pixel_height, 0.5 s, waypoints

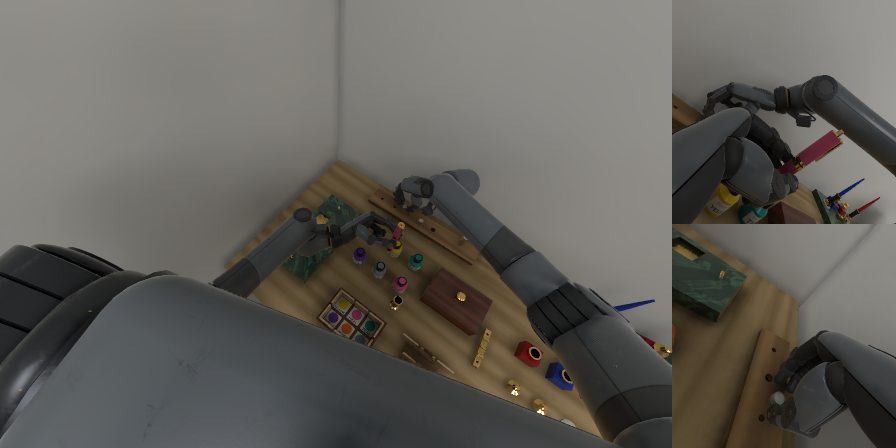R 222 689 470, 1 100 0, -60 0 80, 24, tips 17 27 123, 25 67 124, 6 67 124, -13 40 67. L 145 585 296, 87 1 -50, -50 1 -87, 8, tips 17 -34 123, 25 -59 125, 6 -59 124, -14 -42 56. Base. Head 20 60. Camera 728, 0 87 50, 100 0 0

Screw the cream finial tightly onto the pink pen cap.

R404205031500500500496t500504500i500497500m500496500r500500500 L392237143500500500492t503478492i499513495m500510495r500501500 B500500500 E499500
